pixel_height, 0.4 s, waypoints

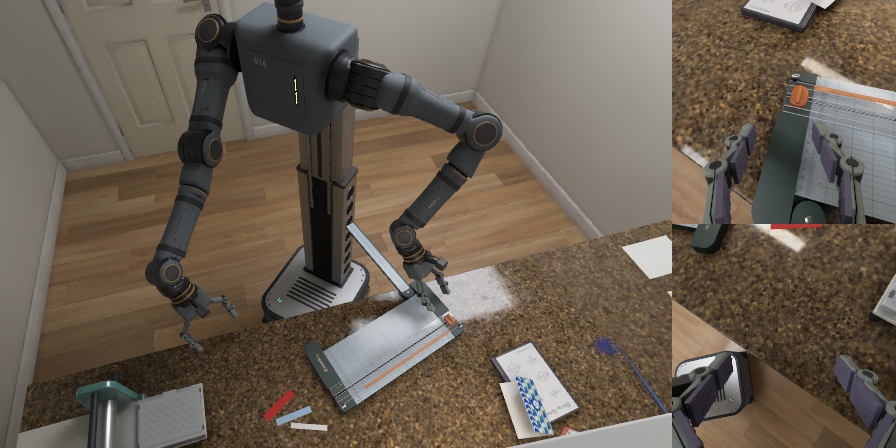R -304 1040 472, 43 86 -27, -66 10 -74, 106. L 300 1057 588, 49 74 -45, -67 0 -74, 64. Camera 1101, 1 78 63, 100 -1 0

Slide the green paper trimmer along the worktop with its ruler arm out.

R217331061 L435297040499525499500
